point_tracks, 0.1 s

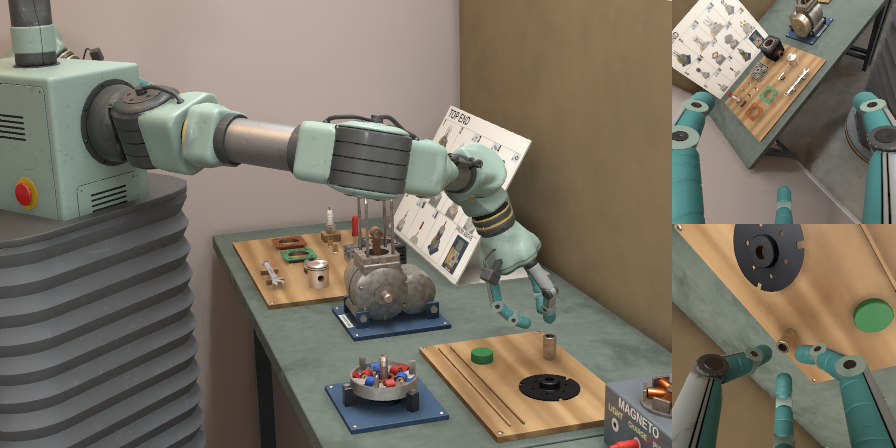R 304 134 1605, 44 86 26, -50 0 87, 28, tips 0 -23 147, 18 11 147, -19 11 147. L -397 -197 2054, 76 65 2, -21 27 -94, 142, tips 0 82 147, 71 -41 147, -71 -41 147. Base. Camera 669, -4 -96 -28
0: (504.5, 243.8, 1.574)
1: (546.8, 313.0, 1.584)
2: (525.8, 310.6, 1.625)
3: (0.000, -0.023, 0.147)
4: (0.018, 0.011, 0.147)
5: (-0.019, 0.011, 0.147)
10: (82.1, 80.4, 2.052)
11: (112.6, 128.9, 1.978)
12: (145.5, 113.4, 2.130)
13: (0.000, 0.082, 0.147)
14: (0.071, -0.041, 0.147)
15: (-0.071, -0.041, 0.147)
base: (0.000, 0.000, 0.000)

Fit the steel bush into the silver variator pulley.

0: (535.8, 246.6, 1.577)
1: (556.9, 324.9, 1.588)
2: (533.4, 317.8, 1.630)
4: (0.020, 0.011, 0.147)
5: (-0.020, 0.011, 0.147)
10: (82.3, 80.5, 2.052)
11: (112.7, 128.9, 1.979)
12: (145.6, 113.4, 2.131)
